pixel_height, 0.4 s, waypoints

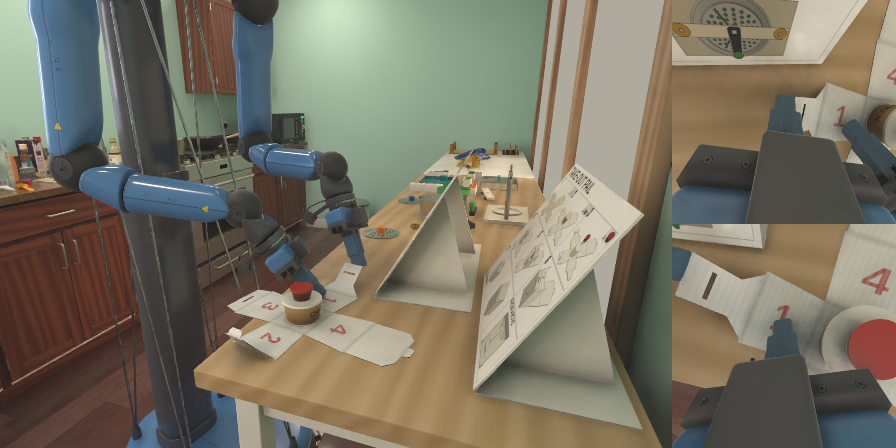R -43 356 750, 62 78 -2, -4 0 -100, 0. L 45 328 841, 26 89 -37, -55 -18 -82, 0. Base. Camera 376, 0 27 96, 100 2 0

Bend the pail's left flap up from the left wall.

R317292017500500500501 L350256072491501507504 B500500500
